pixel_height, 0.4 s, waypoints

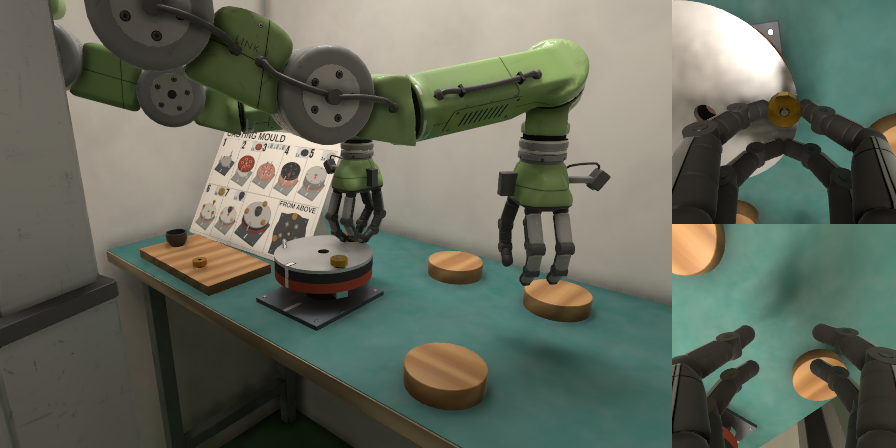R 268 266 628, 0 100 0, 3 0 -100, 49, tips 18 -33 147, 18 33 146, -18 33 147, -18 -32 147. L 35 299 866, 0 100 0, 79 0 62, 21, tips 20 18 146, 18 -19 146, -18 -5 142, -18 5 142. Base. Camera 406, -1 30 95, 100 2 0

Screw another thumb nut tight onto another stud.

R528264141500500500501i500500500m500500500r500500500 L355234108500516500485t499470485i500541476m500525484r500475484 B500499500
